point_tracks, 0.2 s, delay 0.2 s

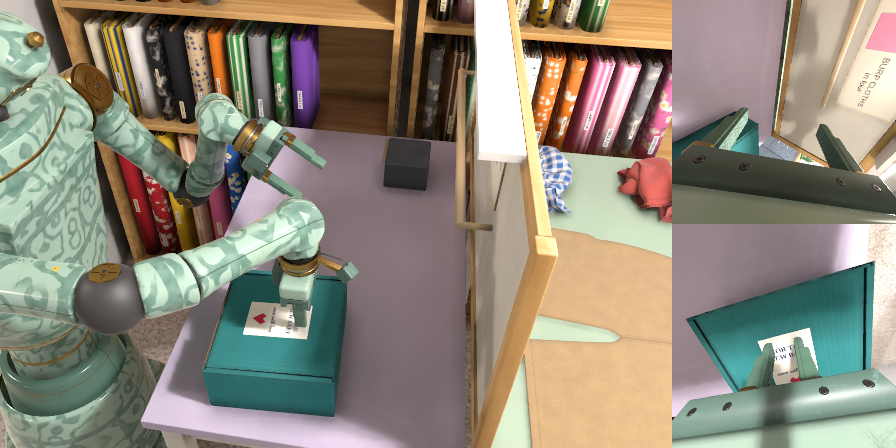R -59 156 1053, 0 75 66, -15 65 -75, 28. L -58 -89 1169, 82 56 12, 48 -54 -69, 95. Base. Camera 944, 0 -75 -66
0: (298.9, 263.2, 0.974)
1: (304.3, 301.1, 1.070)
2: (299.1, 321.8, 1.035)
10: (254.8, 142.5, 1.154)
11: (319.1, 159.7, 1.129)
12: (293.2, 194.6, 1.209)
base: (0.000, 0.000, 0.000)

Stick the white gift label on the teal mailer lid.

0: (298.6, 265.2, 0.977)
1: (303.4, 302.8, 1.074)
2: (299.4, 323.6, 1.038)
10: (271.7, 127.8, 1.180)
11: (335.4, 146.2, 1.153)
12: (305.0, 182.0, 1.240)
